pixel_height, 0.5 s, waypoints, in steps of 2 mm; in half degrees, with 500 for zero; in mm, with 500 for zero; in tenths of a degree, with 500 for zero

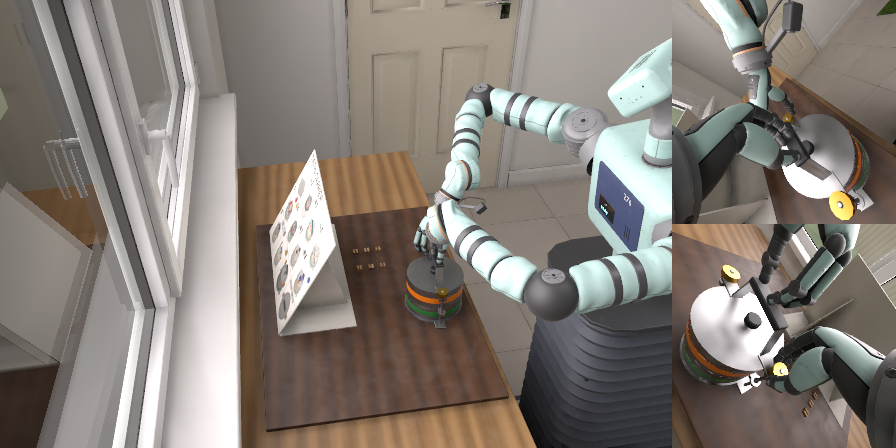R 195 1027 1236, 0 100 0, -87 0 -50, 19, tips 13 23 105, 20 53 106, 5 57 106. L 200 976 1145, 0 100 -1, 9 -1 -100, 17, tips 13 -25 105, 20 -56 105, 5 -54 106. Base. Camera 1954, -3 61 80, 100 4 0

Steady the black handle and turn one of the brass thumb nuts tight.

R428247463500533500481t502523491i499490496m499487495 L437258484500500500505t501505501i500501500m500499501 B500500500
